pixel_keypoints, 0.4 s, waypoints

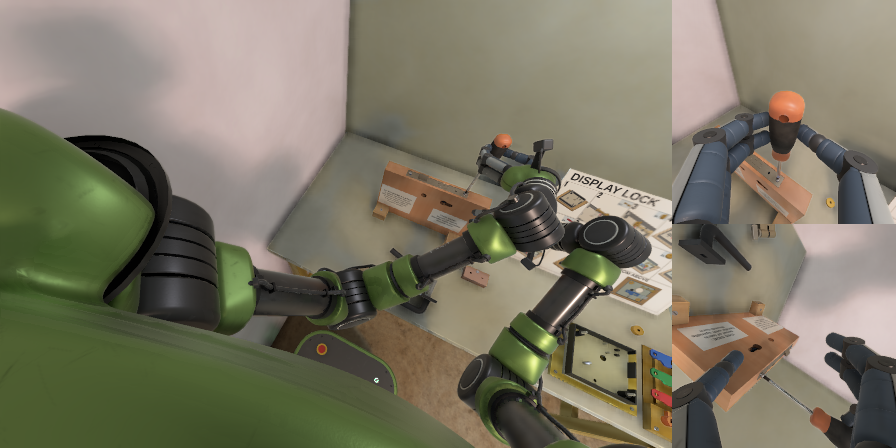R 357 -5 677, -78 -22 59, -56 -17 -81, 90, tips 0 -54 145, 12 53 147, -12 53 146. L 354 -154 605, -8 -65 75, 100 -6 5, 25, tips 0 21 144, 12 -21 146, -12 -21 146. Base. Camera 825, 0 -48 -88

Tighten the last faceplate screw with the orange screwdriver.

R702513500645501496640489505t500500500i500500500m500500500 L646427528661399501648391517t500472487i500525489m500524491 B500500500
